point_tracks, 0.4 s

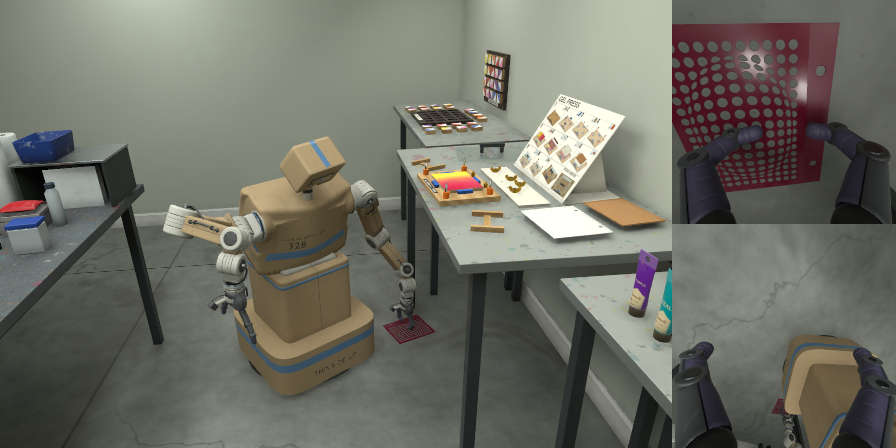R -302 317 1511, -2 87 50, -66 -39 65, 126, tips 0 -87 138, 0 87 138. L 334 490 2363, 2 88 48, -41 -43 80, 45, tips 0 32 130, 0 -30 130. Base. Camera 1412, -6 -92 -40
0: (234.0, 294.8, 1.451)
1: (250.2, 338.2, 1.464)
2: (225.2, 313.5, 1.558)
3: (0.000, -0.087, 0.138)
4: (0.000, 0.087, 0.138)
10: (405.3, 304.4, 2.306)
11: (400.5, 320.3, 2.389)
12: (407.6, 328.3, 2.337)
13: (0.000, 0.032, 0.130)
14: (0.000, -0.030, 0.130)
base: (0.000, 0.000, 0.000)

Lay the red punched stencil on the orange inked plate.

0: (234.0, 294.7, 1.451)
1: (250.2, 338.2, 1.464)
2: (225.2, 313.5, 1.558)
3: (0.000, -0.088, 0.138)
10: (403.0, 302.5, 2.323)
11: (398.1, 318.0, 2.408)
12: (405.4, 326.3, 2.353)
14: (0.000, -0.033, 0.133)
